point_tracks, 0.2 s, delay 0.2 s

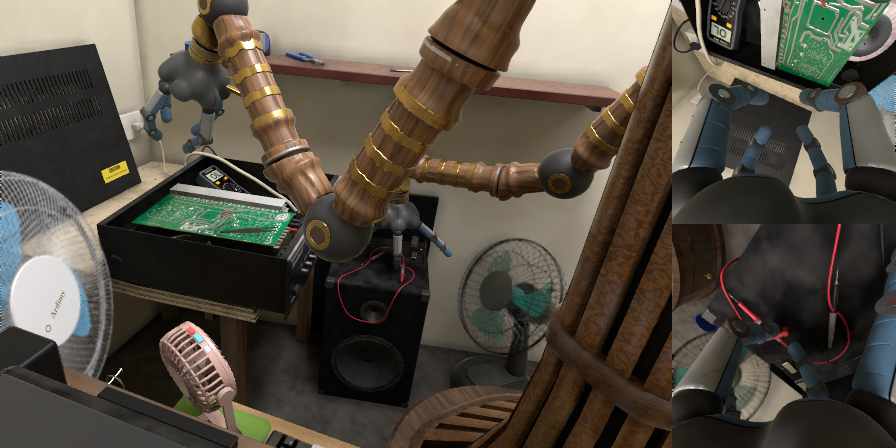R 179 98 1398, 4 91 42, 10 -42 90, 25, tips 0 -23 179, 146 0 157, 0 22 179, -146 0 157. L -320 -190 968, -48 61 63, 58 76 -29, 67, tips 0 43 179, 43 0 179, 0 -43 179, -43 0 179. Camera 1189, 7 -89 -46
0: (396.5, 219.3, 1.347)
1: (396.1, 260.4, 1.377)
2: (395.9, 252.9, 1.418)
3: (0.000, -0.023, 0.179)
4: (0.146, 0.000, 0.157)
5: (0.000, 0.022, 0.179)
6: (-0.146, 0.000, 0.157)
10: (194.1, 82.3, 0.892)
11: (187.6, 144.6, 0.956)
12: (166.8, 114.7, 0.981)
13: (0.000, 0.043, 0.179)
14: (0.043, 0.000, 0.179)
15: (0.000, -0.043, 0.179)
16: (-0.043, 0.000, 0.179)

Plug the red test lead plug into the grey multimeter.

0: (395.9, 224.6, 1.355)
1: (395.4, 265.4, 1.385)
2: (395.2, 257.7, 1.426)
4: (0.146, 0.000, 0.158)
5: (0.000, 0.023, 0.179)
6: (-0.146, 0.000, 0.158)
10: (194.1, 82.3, 0.892)
11: (187.6, 144.7, 0.956)
12: (166.8, 114.7, 0.981)
13: (0.000, 0.043, 0.178)
15: (0.000, -0.043, 0.178)
16: (-0.044, 0.000, 0.179)
